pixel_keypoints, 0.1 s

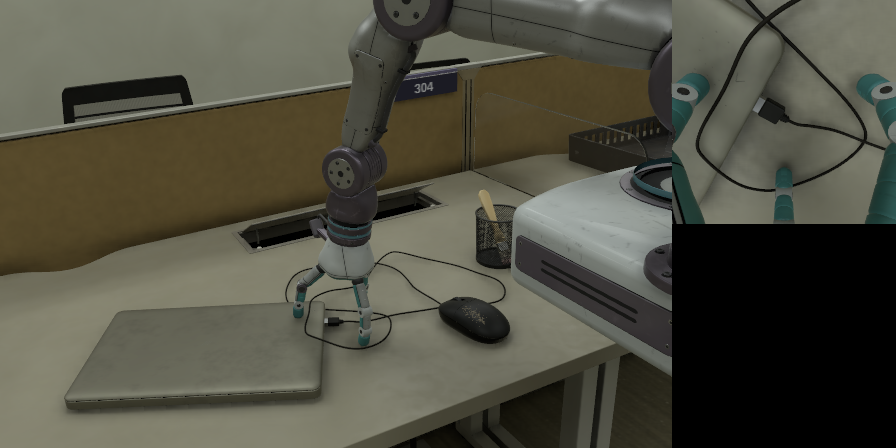R 8 128 940, -7 88 47, 100 7 3, 107, tips 0 -61 123, 52 30 123, -52 30 123. Camera 500, -6 -92 -38

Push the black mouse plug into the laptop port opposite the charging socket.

R511525504469632503543637502t500509501i493495500m507496501
